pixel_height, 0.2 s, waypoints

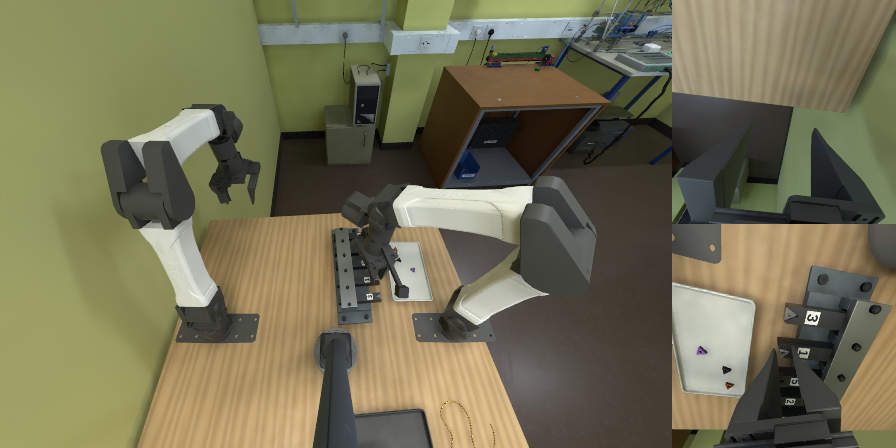R 110 583 258, -6 100 -3, -91 -7 -41, 20. L -294 526 483, -2 100 5, -100 -2 -1, 75. Camera 637, 0 80 60, 100 0 0

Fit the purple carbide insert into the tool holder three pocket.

R377276060 L239200111
